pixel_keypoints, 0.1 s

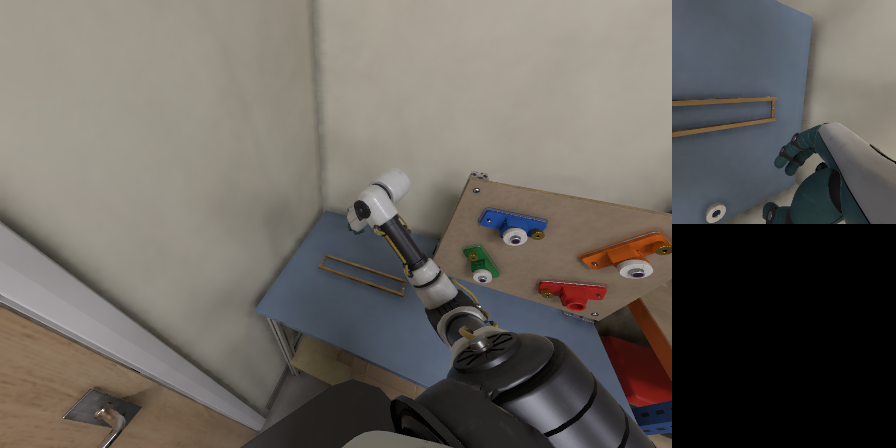R 102 1 714, 32 12 94, -86 45 24, 38, tips 15 21 125, 24 73 126, 6 73 126, -10 40 66, -22 39 60. Base. Head -30 42. Camera 1542, 0 -74 -67

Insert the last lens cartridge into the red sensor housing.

R521500525537502523524512519t500500500m500500500r500500500l500500500 B500500500
